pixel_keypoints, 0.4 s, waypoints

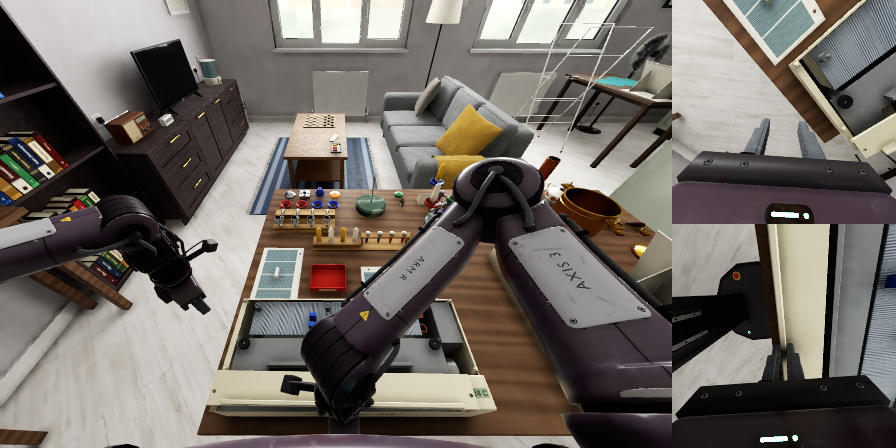R 13 367 460, 0 71 71, 1 -71 71, 7. L -340 197 567, 0 70 71, 70 50 -50, 40. Base. Head 0 45. Camera 754, 0 -70 -71

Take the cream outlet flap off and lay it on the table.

R551714505541745510541728498 L341577500370627500360603500 B500500500
